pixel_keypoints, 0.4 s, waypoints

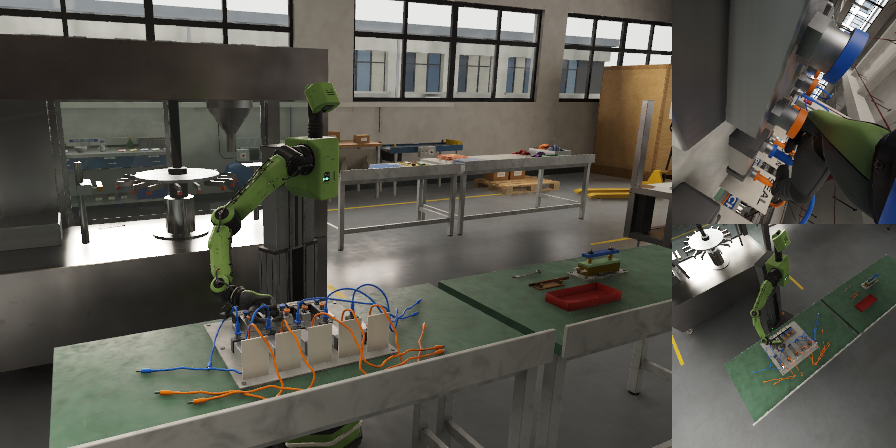R -203 300 1645, 38 38 -84, 91 -2 40, 11, tips 17 29 106, 18 66 108, 7 43 72, -10 41 63. Base. Camera 1629, 1 -97 -24

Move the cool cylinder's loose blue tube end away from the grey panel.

R410590503427615513433614514t500500500i500500500m500500502r500500502 B500500500
